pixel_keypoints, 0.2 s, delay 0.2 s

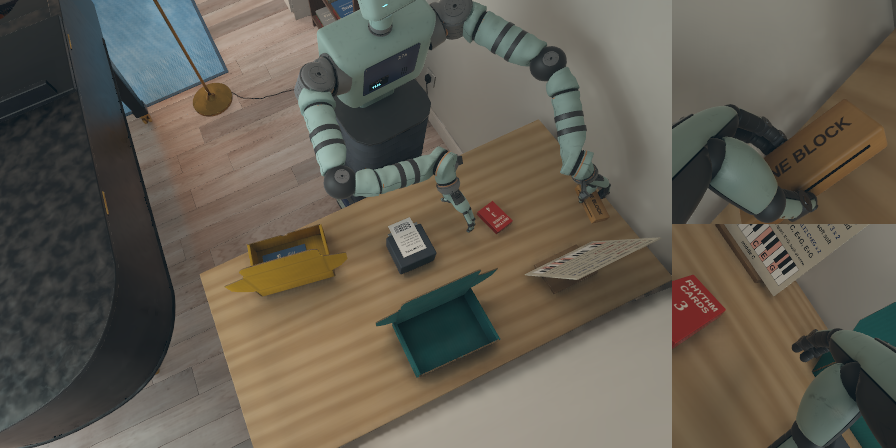R 371 -30 1225, 8 43 90, 56 72 -40, 81, tips 12 -22 96, 18 101 97, 3 102 98. L 786 -79 1232, 15 57 81, -98 22 2, 39, tips 13 -13 104, 18 -65 105, 4 -66 105. Base. Camera 1250, -11 -39 -92

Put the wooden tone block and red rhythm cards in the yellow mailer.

R657452515636462514659497516t500499500m500500500 L767421500744462500759458500t502476494i499514497m500509498 B500500500
